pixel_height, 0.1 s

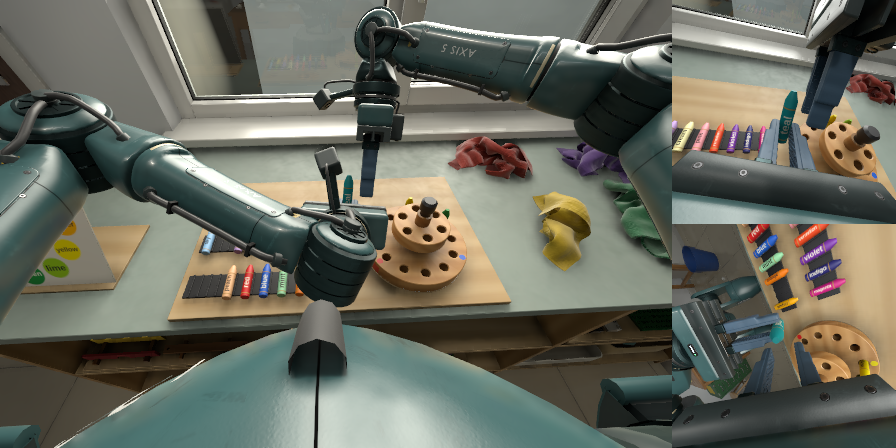R 51 276 325, -6 86 -50, 9 50 86, 29. L 18 300 304, 9 50 86, 99 0 -11, 14. Base. Head -3 49. Camera 467, 0 75 66, 100 0 0

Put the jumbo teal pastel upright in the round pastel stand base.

R359186191500500500500 L352205168500500500494
